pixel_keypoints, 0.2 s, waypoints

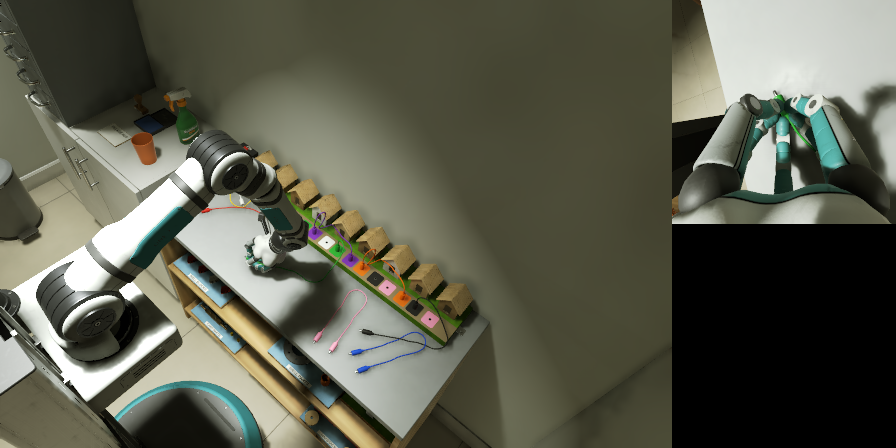R -253 107 1436, -57 32 76, 71 65 26, 11, tips 0 -13 146, 13 -4 146, 9 10 147, -9 10 147, -13 -5 147. Base. Camera 1203, 6 -64 -77

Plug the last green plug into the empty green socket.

R436534500415547501421554499t500500500i500500500m497500500r502500500l500500500
